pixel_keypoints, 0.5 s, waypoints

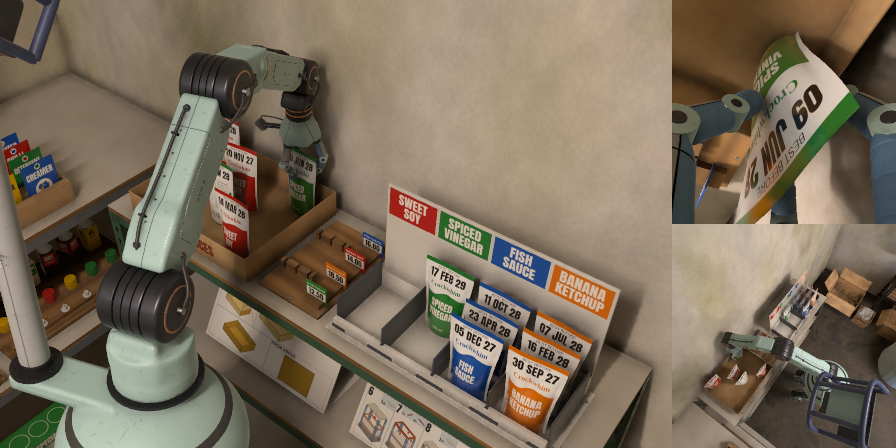R -81 -127 1744, 1 75 66, 67 -50 56, 37, tips 0 -25 147, 24 13 147, -24 13 147. Base. Camera 1146, -1 -77 -64

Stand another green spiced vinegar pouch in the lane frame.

R463354501460423505469414496t500510499i492496499m508496499 B500500500
